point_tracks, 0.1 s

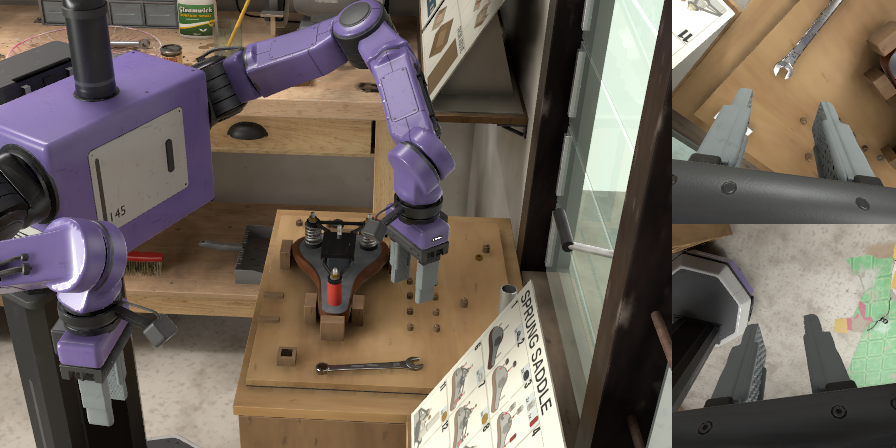R -270 211 1086, 0 85 53, -17 52 -84, 34. L 115 89 1383, -2 85 53, -53 -46 71, 51. Base. Camera 1793, 1 -85 -53
0: (92.5, 320.5, 1.023)
1: (114.8, 385.8, 1.109)
2: (97.8, 416.8, 1.064)
10: (416.2, 214.4, 1.319)
11: (397.5, 270.7, 1.408)
12: (425.5, 294.5, 1.357)
base: (0.000, 0.000, 0.000)

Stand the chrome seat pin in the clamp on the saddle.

0: (92.6, 320.7, 1.023)
1: (114.8, 385.9, 1.109)
2: (97.8, 416.9, 1.064)
10: (463.7, 208.0, 1.310)
11: (446.3, 264.5, 1.401)
12: (468.7, 289.7, 1.346)
